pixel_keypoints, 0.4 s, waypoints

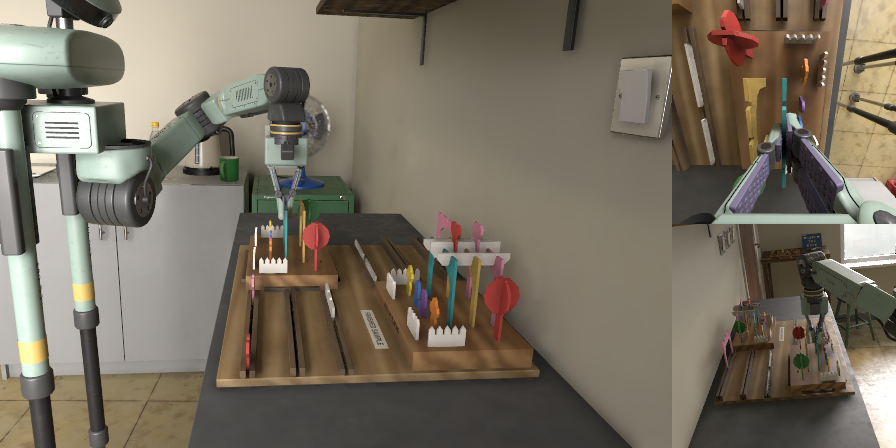R -103 -29 1115, -3 97 24, -99 0 -12, 3. Base. Camera 386, 3 -97 -25

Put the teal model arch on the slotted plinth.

R449391501458479502439479500 B500500500
